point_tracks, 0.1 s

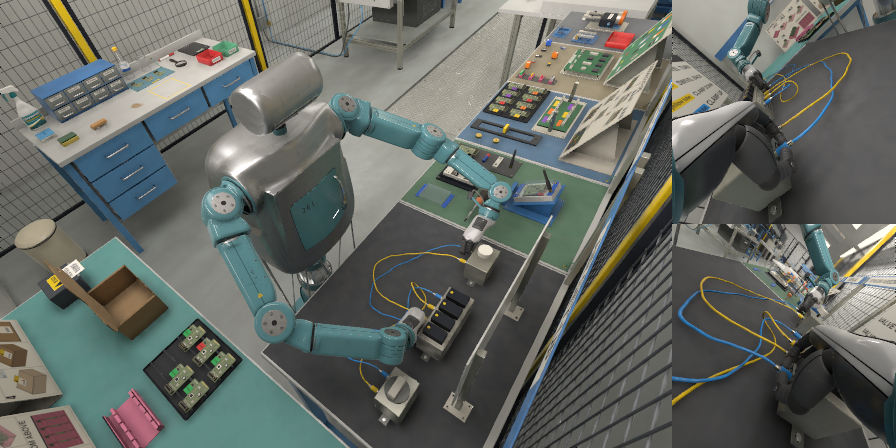R 227 305 1067, 23 50 83, 61 -74 28, 0, tips 18 36 105, 19 55 108, 7 44 63. L 436 94 1219, -2 77 64, 64 -48 60, 0, tips 18 -36 105, 19 -56 108, 7 -45 62. Base. Camera 1056, -13 -66 -74
0: (410.0, 314.9, 0.967)
1: (410.3, 329.6, 1.064)
2: (414.0, 324.0, 1.070)
3: (0.018, 0.036, 0.105)
4: (0.019, 0.055, 0.108)
5: (0.007, 0.044, 0.063)
10: (474.4, 223.7, 1.142)
11: (466.1, 249.5, 1.225)
12: (463.6, 252.7, 1.213)
13: (0.018, -0.036, 0.105)
14: (0.019, -0.056, 0.108)
15: (0.007, -0.045, 0.062)
base: (0.000, 0.000, 0.000)

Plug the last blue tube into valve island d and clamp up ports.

0: (412.2, 316.2, 0.962)
1: (412.4, 330.9, 1.060)
2: (416.1, 325.2, 1.065)
3: (0.020, 0.054, 0.094)
4: (0.023, 0.036, 0.093)
5: (0.007, 0.045, 0.063)
10: (476.9, 224.6, 1.137)
11: (468.4, 250.4, 1.220)
12: (465.9, 253.6, 1.208)
13: (0.020, -0.054, 0.095)
14: (0.024, -0.036, 0.092)
15: (0.007, -0.045, 0.063)
